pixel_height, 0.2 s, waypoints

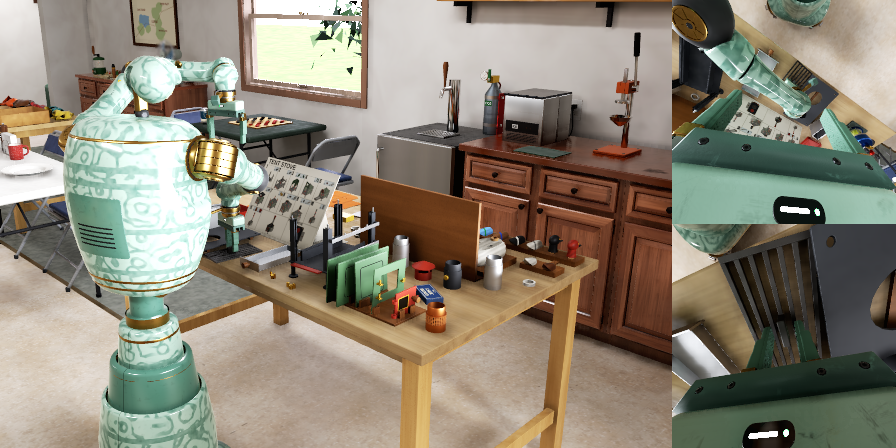R -371 846 2343, 0 100 -1, -62 1 78, 30. L -353 432 2235, 0 100 0, -90 0 44, 110. Base. Camera 872, 0 31 95, 100 0 0

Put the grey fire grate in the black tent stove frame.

R232247020500500500500 L226137440 B500500500
